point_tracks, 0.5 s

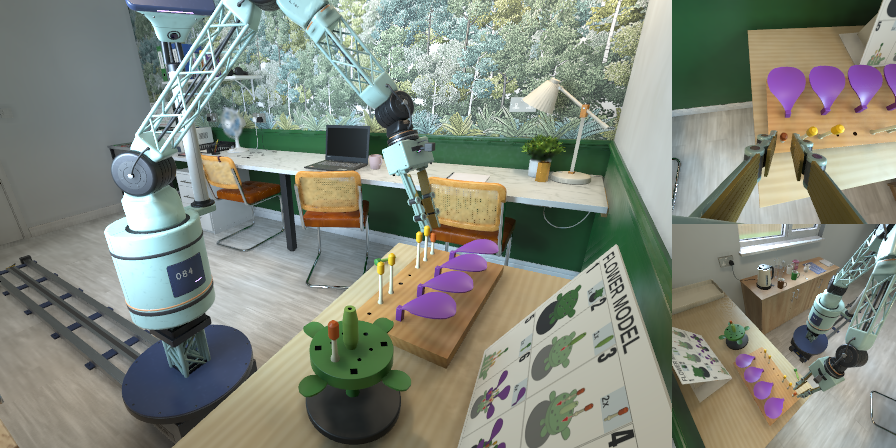R 270 -6 993, 30 95 3, -76 26 -59, 28. Camera 493, -4 -93 -37
0: (415.5, 181.7, 0.989)
1: (432.8, 218.9, 1.007)
2: (422.7, 223.3, 0.979)

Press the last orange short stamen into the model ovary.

0: (417.2, 192.8, 0.995)
1: (434.6, 229.6, 1.013)
2: (424.7, 234.3, 0.985)
